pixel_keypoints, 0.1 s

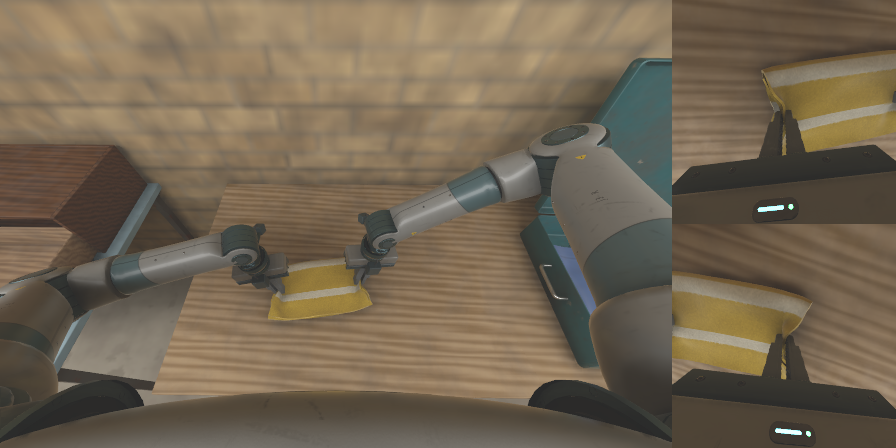R 70 167 767, -13 60 79, 98 -3 19, 8. L -168 191 749, 13 57 81, 98 -19 -3, 7. Base. Head 0 54. Camera 749, 0 -59 -81

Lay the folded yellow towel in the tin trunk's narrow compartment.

R532547477520577480525576478 L426565476444591479438592479 B500500500
